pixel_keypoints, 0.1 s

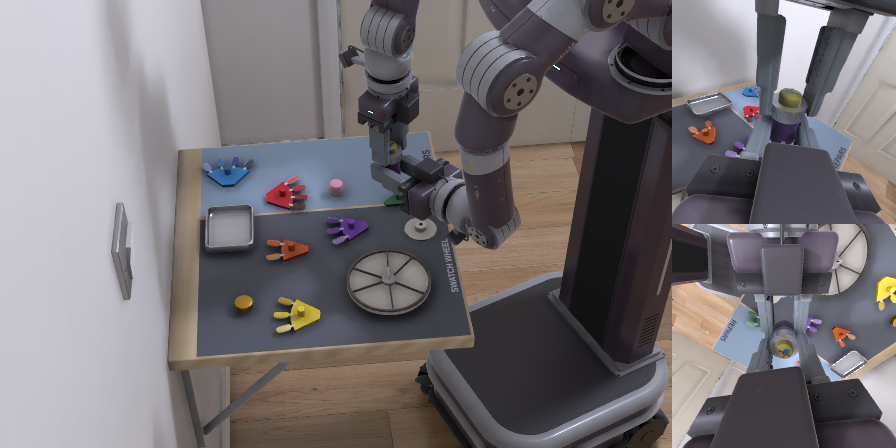R 84 -119 1644, 5 70 71, -61 59 -54, 36. L 83 -92 1676, -66 -40 63, 74 -49 46, 33. Base. Camera 1244, -3 -71 -70

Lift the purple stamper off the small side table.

R551295500554372500550400499 L604455500555409496547416505 B500500500
